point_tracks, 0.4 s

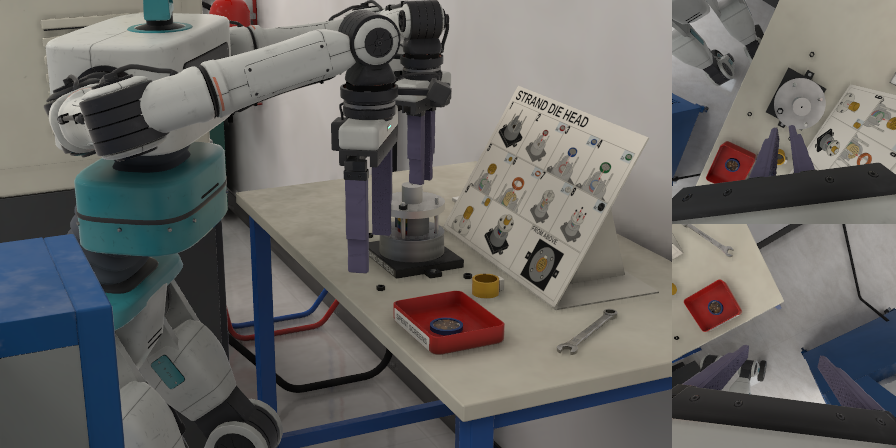R 44 24 1411, 2 95 32, -24 32 -92, 128. L 143 -83 1880, 2 95 32, 53 -28 80, 19. Base. Camera 706, -2 -95 -32
0: (368.8, 150.1, 1.372)
1: (381.4, 223.5, 1.479)
2: (356.6, 262.9, 1.343)
10: (420.5, 103.5, 1.841)
11: (425.4, 170.7, 1.895)
12: (414.5, 176.6, 1.864)
base: (0.000, 0.000, 0.000)

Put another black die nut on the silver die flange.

0: (369.0, 150.3, 1.372)
1: (381.6, 223.6, 1.479)
2: (356.8, 263.1, 1.343)
10: (454.5, 118.5, 1.823)
11: (449.1, 185.7, 1.879)
12: (457.5, 192.3, 1.844)
